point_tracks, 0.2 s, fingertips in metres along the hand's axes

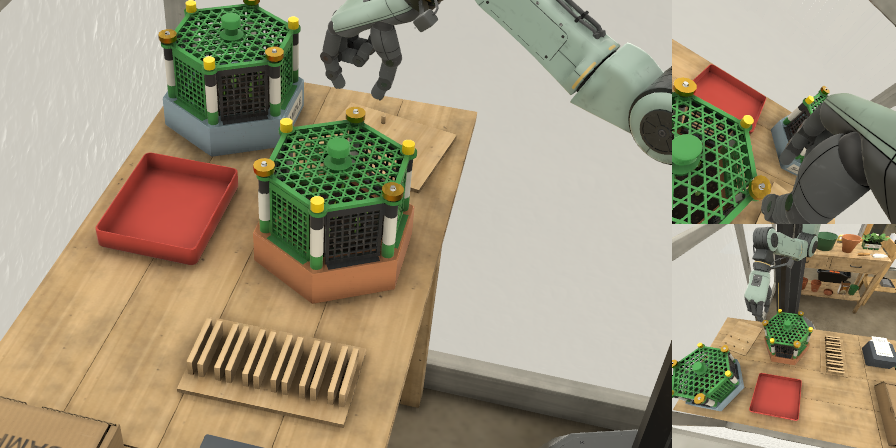R 33 -203 1443, -4 74 67, -92 -29 27, 24, tips 19 26 148, 20 86 150, 8 53 90, -13 48 80. Camera 1038, 3 -75 -67
0: (362.6, 8.4, 1.363)
1: (371.8, 86.0, 1.437)
2: (343.7, 78.3, 1.448)
3 thumb: (0.019, 0.026, 0.148)
4 index: (0.020, 0.086, 0.150)
5 middle: (0.008, 0.053, 0.090)
6 ring: (-0.013, 0.048, 0.080)

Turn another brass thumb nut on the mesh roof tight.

0: (362.3, 19.8, 1.372)
1: (370.9, 95.7, 1.447)
2: (343.0, 88.3, 1.458)
